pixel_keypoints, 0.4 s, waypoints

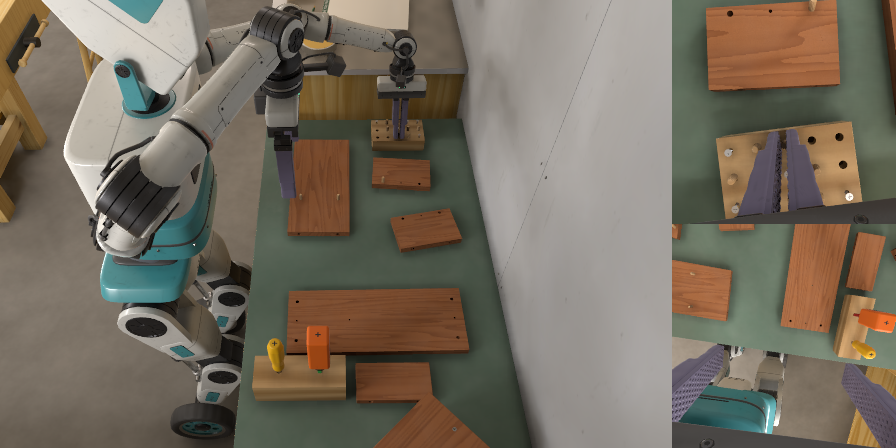R -81 -109 1012, 1 62 78, 1 78 -62, 128. L 180 -261 1642, 2 79 61, -100 2 0, 7. Base. Camera 1180, -1 -62 -78

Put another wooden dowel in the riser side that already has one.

L563302496559361496565360496
